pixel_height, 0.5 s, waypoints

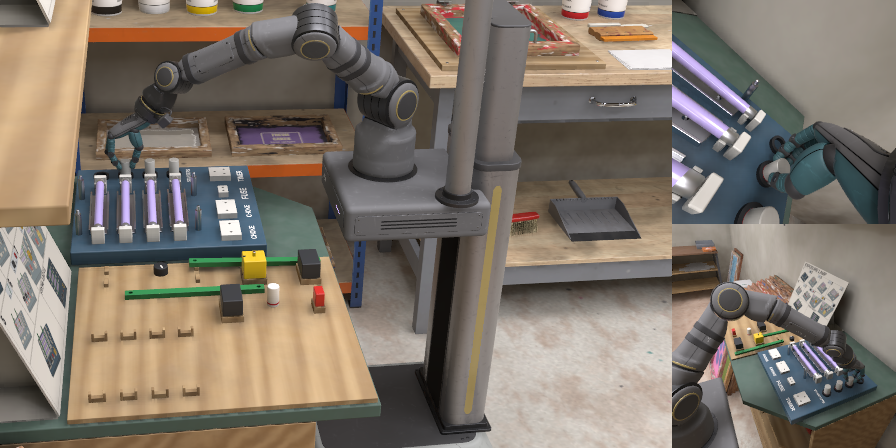R -394 908 1973, 1 100 -1, -100 1 0, 12, tips 11 27 103, 18 51 105, 3 52 105. Base. Camera 969, 2 46 89, 100 -5 0

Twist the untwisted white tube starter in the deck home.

R124163062502594501488t505522491i499485495m502489495 B500500500
